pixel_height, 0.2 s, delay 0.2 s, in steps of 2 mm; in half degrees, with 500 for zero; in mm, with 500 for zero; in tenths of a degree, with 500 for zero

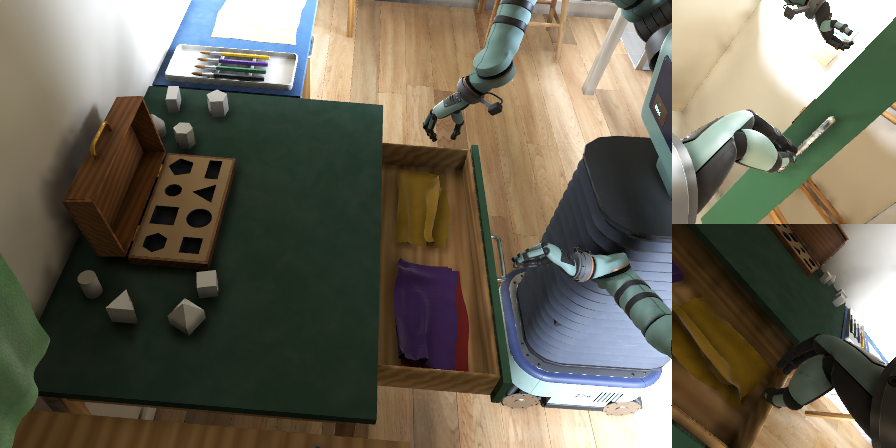R 296 866 1019, 14 99 -1, -99 14 6, 31, tips 13 17 104, 17 61 105, 4 61 105. L 451 985 745, -85 53 5, 53 85 -3, 0, tips 12 -36 104, 18 -42 106, 3 -41 105. Base. Camera 1728, 4 76 65, 100 -5 0

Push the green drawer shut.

R443135431500500500499t500500500i500501500m500501500 L506260371500500501500t500498499i500502500m500501500 B500500500
